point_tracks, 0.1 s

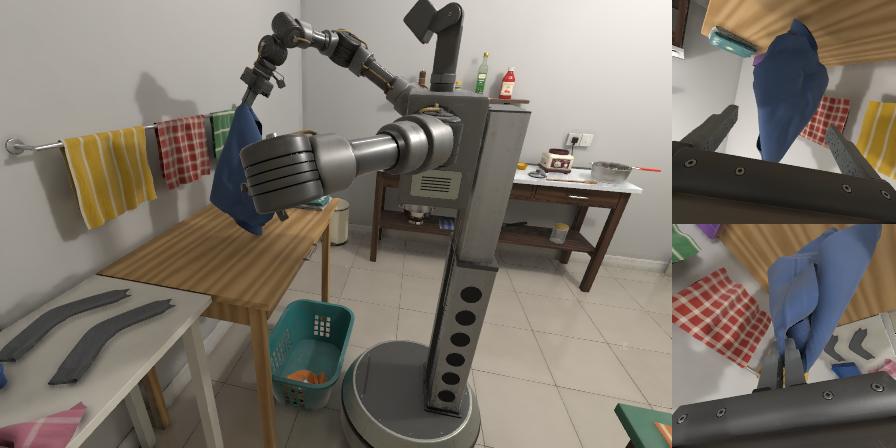R -318 -403 1133, -54 78 32, 67 63 -39, 5. L -210 -110 964, -34 -7 94, -94 13 -33, 110. Base. Camera 714, 2 -91 -42
0: (259.3, 74.8, 1.095)
1: (241.3, 105.1, 1.138)
2: (245.2, 108.5, 1.129)
10: (269.9, 184.0, 0.852)
11: (241.2, 187.9, 0.943)
12: (285.6, 184.0, 0.986)
base: (0.000, 0.000, 0.000)

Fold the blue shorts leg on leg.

0: (259.1, 74.1, 1.104)
1: (242.6, 105.8, 1.140)
2: (245.5, 107.9, 1.129)
10: (271.4, 183.2, 0.856)
11: (242.3, 187.3, 0.947)
12: (286.4, 183.3, 0.990)
